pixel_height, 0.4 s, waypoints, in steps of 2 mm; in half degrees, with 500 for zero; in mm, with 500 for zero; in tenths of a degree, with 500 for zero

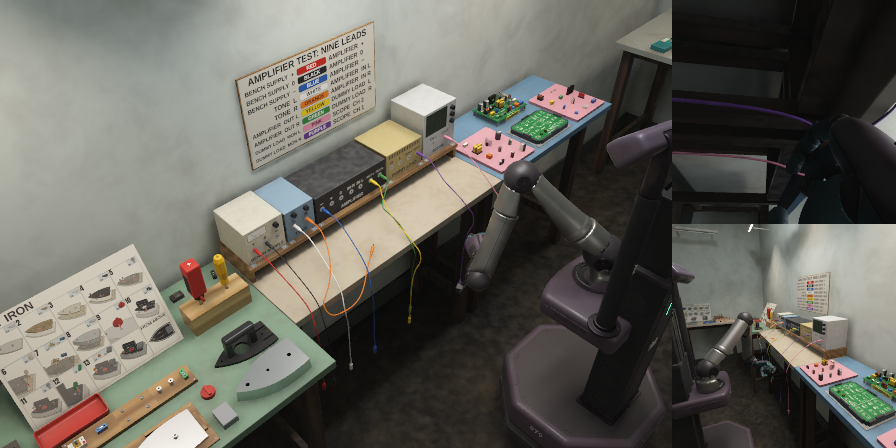R 429 1443 1526, 67 43 61, -51 -33 79, 18, tips 17 24 107, 17 70 108, 7 43 74, -10 40 66, -22 39 60. Base. Camera 2113, -4 65 76, 100 6 0

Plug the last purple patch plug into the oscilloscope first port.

R473272268503453469501t500500500i500500500m500500499r500500500l501500499 B500500500
